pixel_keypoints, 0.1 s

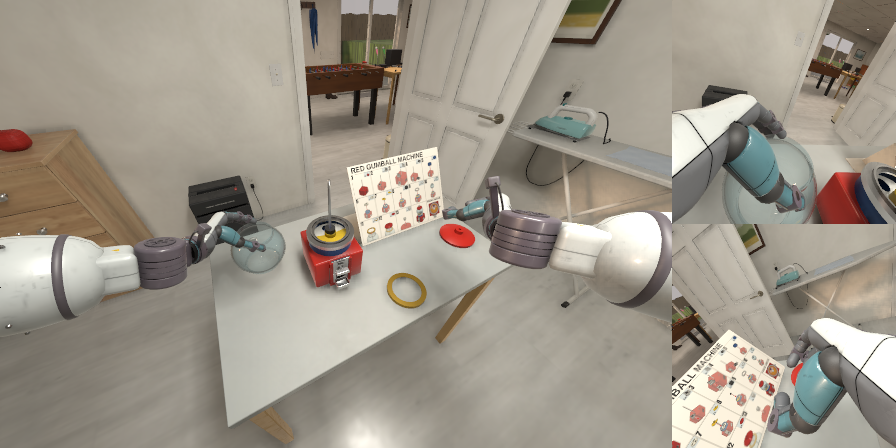R 335 -43 616, -35 -6 94, 91 -28 32, 28, tips 24 25 133, 24 92 135, 9 55 93. L -246 29 670, 64 20 74, 48 65 -59, 96, tips 21 -1 154, 30 -111 156, 6 -125 155. Base. Head 0 41. Camera 1377, 0 -75 -66

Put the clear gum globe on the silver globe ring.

R665475499612479497627471501t500500500i500500500m500500500 L375498491422528498413494486t500481501i500508500m500516500 B500500500 E500500
